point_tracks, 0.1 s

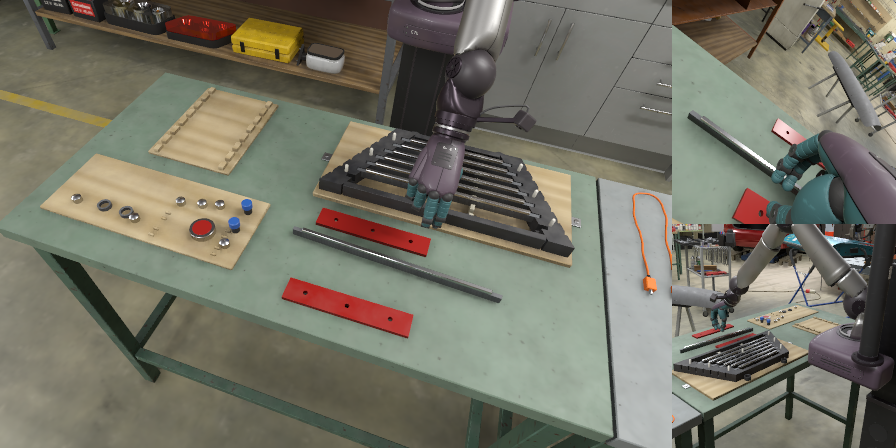R 171 -17 758, -6 64 76, -35 70 -62, 17, tips 15 31 125, 24 63 125, 7 63 125, -10 40 66, -21 39 59. Base. Camera 1525, 4 -63 -77
0: (450.6, 162.1, 0.667)
1: (434.6, 206.1, 0.770)
2: (430.2, 220.6, 0.747)
3: (0.015, 0.031, 0.125)
4: (0.024, 0.063, 0.125)
5: (0.007, 0.063, 0.125)
6: (-0.010, 0.040, 0.066)
7: (-0.021, 0.039, 0.059)
base: (0.000, 0.000, 0.000)

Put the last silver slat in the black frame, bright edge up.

0: (432.6, 188.5, 0.646)
1: (419.8, 229.6, 0.750)
2: (414.6, 245.2, 0.728)
6: (-0.010, 0.040, 0.065)
